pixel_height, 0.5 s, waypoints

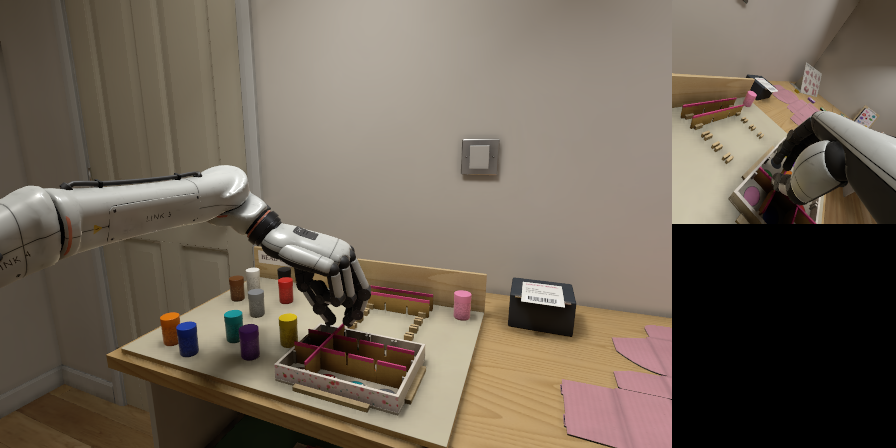R -2 320 679, 22 98 3, 96 -21 -16, 13, tips 21 49 176, 34 83 178, 9 84 178, -14 58 94, -30 55 85. Base. Camera 410, -1 22 98, 100 2 0

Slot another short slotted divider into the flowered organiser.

R366296090503435486501t500500500i500500500m499500500r500500500l501500500
